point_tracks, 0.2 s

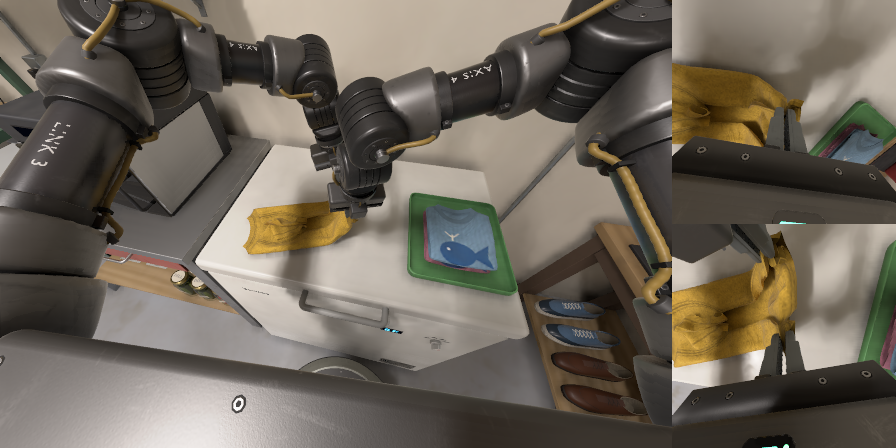R 37 -30 550, -3 31 95, 99 -12 7, 7. L 19 -119 619, 22 57 79, 97 -24 -9, 4. Base. Camera 523, 0 -61 -79
0: (355.6, 188.7, 0.436)
1: (344.7, 211.6, 0.549)
2: (355.5, 210.3, 0.551)
10: (331.7, 143.0, 0.524)
11: (345.8, 178.9, 0.618)
12: (337.6, 181.1, 0.620)
base: (0.000, 0.000, 0.000)

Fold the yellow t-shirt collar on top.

0: (346.0, 184.3, 0.424)
1: (336.9, 208.7, 0.537)
2: (347.7, 207.4, 0.539)
10: (320.2, 139.0, 0.513)
11: (337.9, 175.8, 0.606)
12: (330.9, 178.0, 0.608)
